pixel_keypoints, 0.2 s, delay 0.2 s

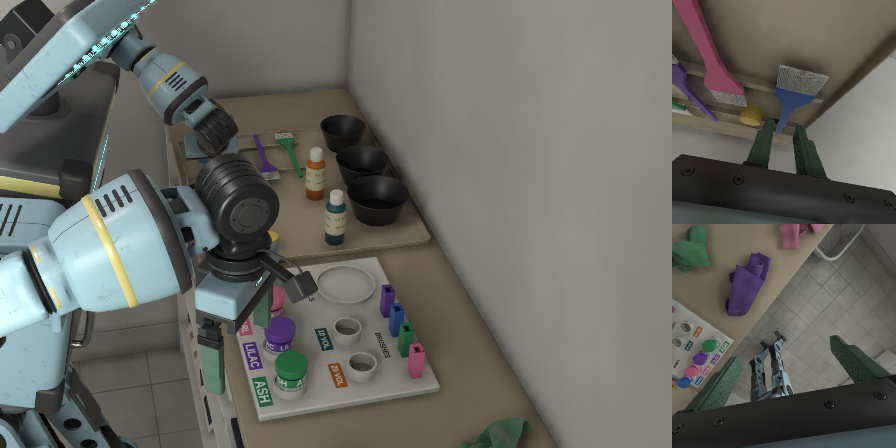R -110 142 1091, -4 81 58, -37 53 -77, 110. L -289 -152 2156, -21 19 96, -97 11 -23, 25. Base. Camera 1194, 4 -81 -58

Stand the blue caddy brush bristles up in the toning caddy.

R402560500 L372369522358392521378389521 B500500500
